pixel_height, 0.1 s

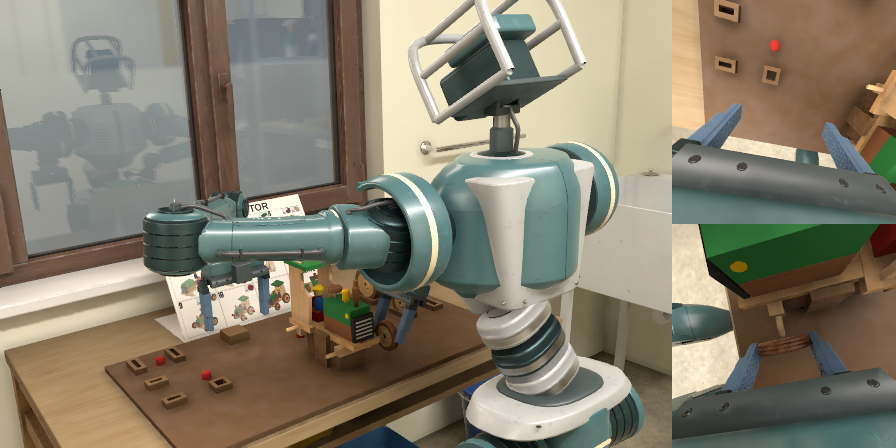R 86 574 1302, -34 91 -25, -59 0 81, 62. L -207 477 1188, 0 100 0, 81 0 58, 106. Base. Camera 640, -1 25 97, 100 4 0

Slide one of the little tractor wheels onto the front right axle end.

R386332067500500500490 L236314164 B500500500
